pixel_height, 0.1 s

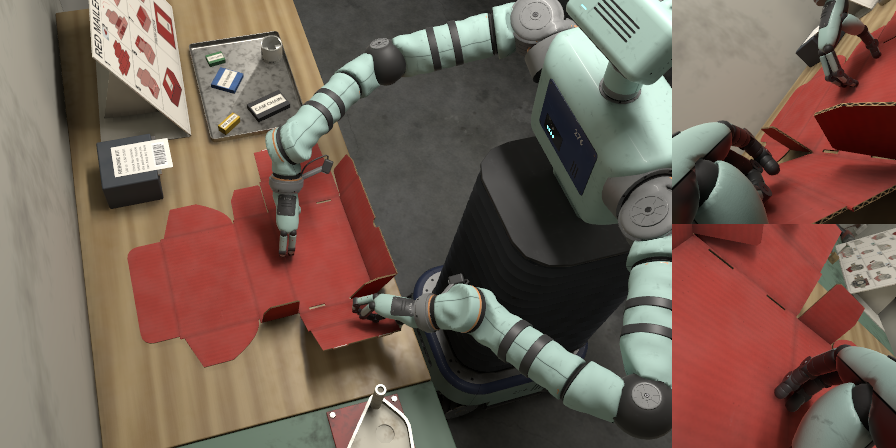R -21 1202 718, -1 100 0, -6 0 -100, 48, tips 11 8 104, 18 69 105, 4 68 105. L 135 1153 526, -32 94 6, 93 33 -18, 28, tips 13 -11 91, 13 -68 91, 5 -36 62. Base. Camera 1216, 5 85 53, 100 -6 0

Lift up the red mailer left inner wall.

R288241000501501500499t502502500i499501501m500501501 L365294091499505495499t500500500i500500500m500500500
